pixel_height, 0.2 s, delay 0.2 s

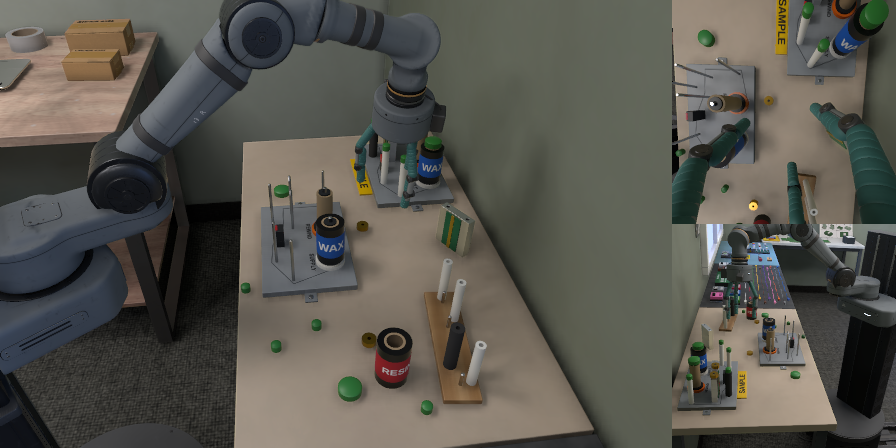R 108 562 837, -3 98 20, 63 -14 77, 103. Base. Camera 718, 0 62 78, 100 0 0

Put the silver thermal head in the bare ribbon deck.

R414184156495468487500 B500500500
